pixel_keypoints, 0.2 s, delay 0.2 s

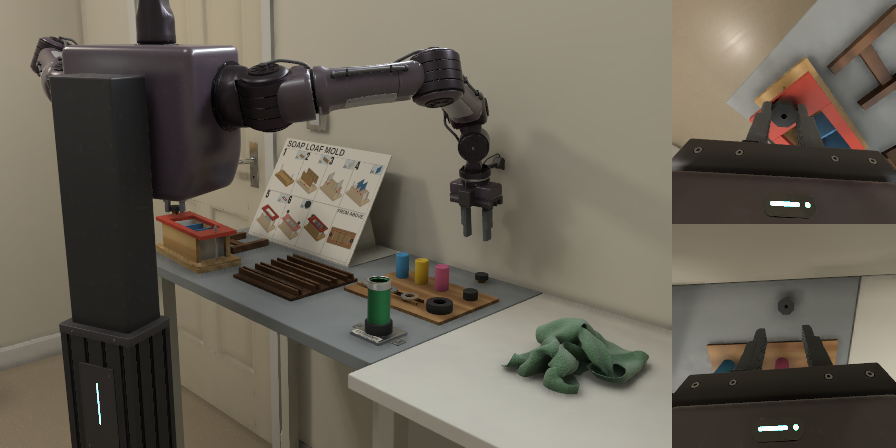R 321 20 1683, 10 94 34, 70 18 -69, 43. L -427 -44 1964, 0 97 25, 99 3 -12, 29. Base. Camera 570, 0 -97 -25

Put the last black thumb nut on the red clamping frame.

R640477512631545512654554512 L337408500343474501337474499 B500500500
